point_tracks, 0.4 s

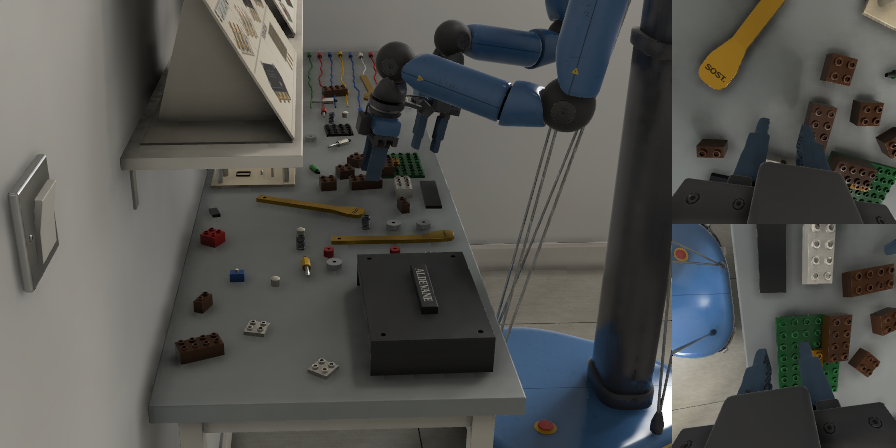R 187 -166 1930, -22 94 25, -95 -15 -27, 31. L 69 -107 1811, -19 86 47, -18 -50 84, 31. Base. Camera 1505, -1 -91 -42
0: (438.9, 87.2, 1.899)
1: (435.9, 145.6, 1.937)
2: (413.2, 141.3, 1.923)
10: (383.1, 112.4, 1.754)
11: (367.5, 162.7, 1.833)
12: (373.1, 174.6, 1.789)
base: (0.000, 0.000, 0.000)

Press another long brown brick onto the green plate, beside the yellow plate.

0: (474.4, 89.4, 1.924)
1: (462.2, 147.2, 1.948)
2: (442.5, 139.1, 1.926)
10: (365.9, 107.5, 1.808)
11: (362.3, 160.1, 1.882)
12: (367.6, 169.3, 1.836)
base: (0.000, 0.000, 0.001)
